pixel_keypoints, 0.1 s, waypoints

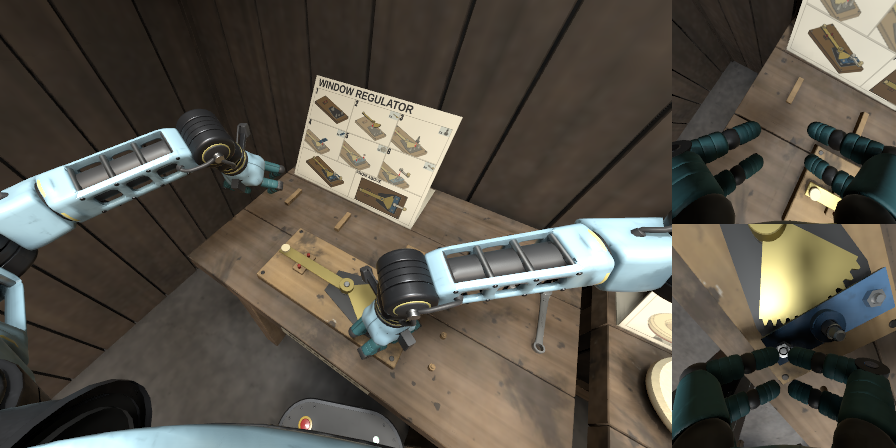R 88 214 497, 0 63 77, 90 -34 27, 6, tips 19 -11 109, 19 11 109, -19 11 109, -19 -12 109. L -179 -95 624, 12 18 98, 99 3 -13, 40, tips 19 28 112, 19 -28 112, -19 -28 112, -19 28 112. Base. Camera 1369, 0 -63 -77

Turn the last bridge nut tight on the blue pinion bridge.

R550635514533668517548666506t500500500i500500501m500500500r500500500 L402410501436440501415440500t500501500i500500500m500499500r500500500 B500500500
